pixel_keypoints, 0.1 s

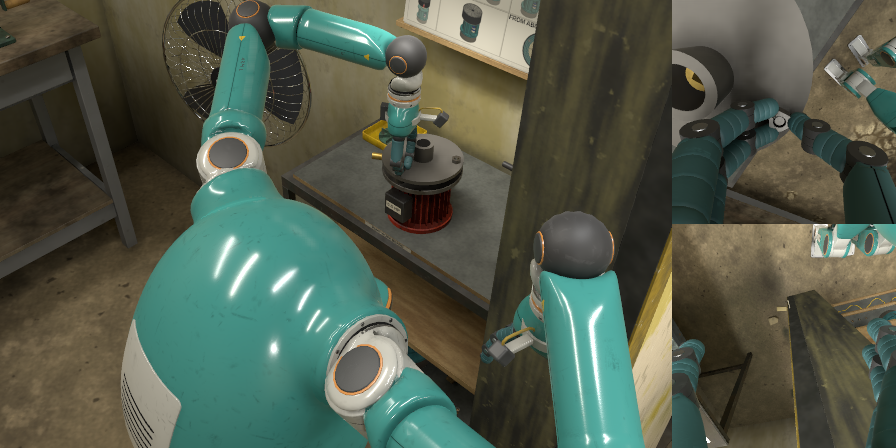R 238 198 856, 3 75 66, -53 -55 64, 126, tips 0 -75 146, 12 74 147, -12 74 147. L 126 -114 1400, 2 75 66, -29 64 -71, 7, tips 0 12 145, 12 -12 147, -12 -12 146. Base. Camera 1024, -3 -75 -66

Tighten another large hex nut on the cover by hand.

R715649500 L566332500559414503567407497t500493497i500508497m500506498 B500500500
